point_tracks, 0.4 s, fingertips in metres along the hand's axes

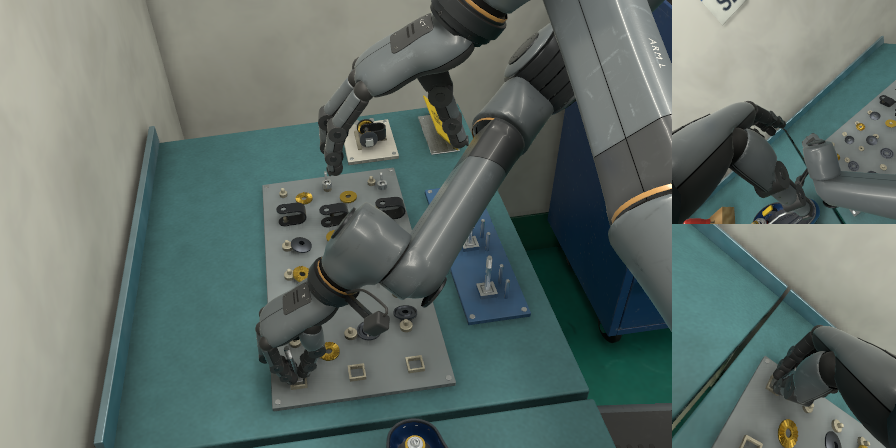R -51 189 889, 8 75 66, -99 13 -3, 0, tips 17 39 123, 24 55 125, 6 54 124, -13 40 62. L 59 -82 664, 9 74 66, 100 -6 -7, 96, tips 17 13 122, 29 -106 123, 6 -107 125, -18 -107 121. Camera 753, -8 -74 -66
0: (283.9, 306.6, 0.810)
1: (303.3, 367.7, 0.889)
2: (288.0, 369.7, 0.888)
3 thumb: (0.017, 0.039, 0.123)
4 index: (0.024, 0.055, 0.125)
5 middle: (0.006, 0.054, 0.124)
6 ring: (-0.013, 0.040, 0.062)
10: (392.0, 22.8, 0.585)
11: (456.0, 134.9, 0.661)
12: (336.1, 142.5, 0.668)
13 thumb: (0.017, 0.013, 0.122)
14 index: (0.029, -0.106, 0.123)
15 middle: (0.006, -0.107, 0.125)
16 ring: (-0.018, -0.107, 0.121)

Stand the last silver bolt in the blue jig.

0: (283.0, 303.0, 0.806)
1: (302.5, 364.7, 0.885)
2: (287.1, 366.8, 0.884)
3 thumb: (0.018, 0.043, 0.122)
4 index: (0.024, 0.052, 0.124)
5 middle: (0.006, 0.053, 0.124)
6 ring: (-0.013, 0.041, 0.061)
10: (391.9, 22.7, 0.585)
11: (455.9, 134.8, 0.661)
12: (336.0, 142.4, 0.668)
